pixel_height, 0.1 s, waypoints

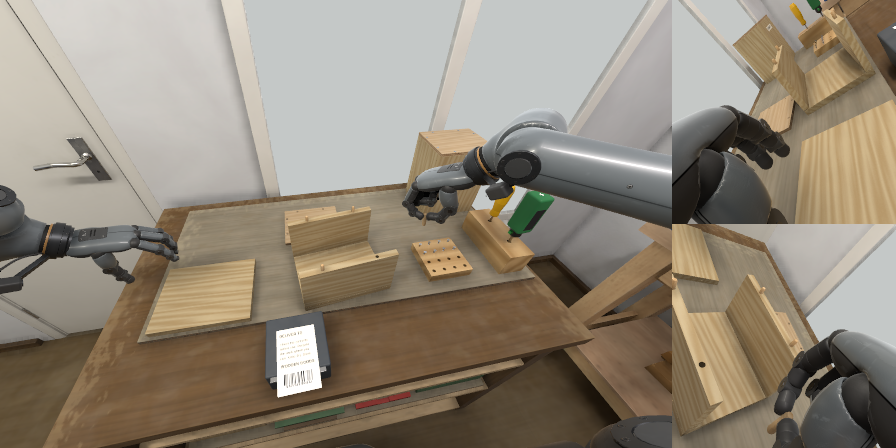R 184 343 388, 0 100 0, -78 0 63, 0, tips 16 36 107, 25 54 109, 6 45 63, -14 43 56. L -413 441 339, 22 97 13, -84 26 -48, 85, tips 17 4 123, 28 -97 125, 6 -98 125, -17 -97 122. Base. Head -8 43. Camera 574, 0 68 73, 100 0 0

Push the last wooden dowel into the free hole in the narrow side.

R392228221500466500501t504513493i499486490m500500500r500500500 L150264133500500500499t500499500i500500500m500500500r500500500 B500500500 E500499
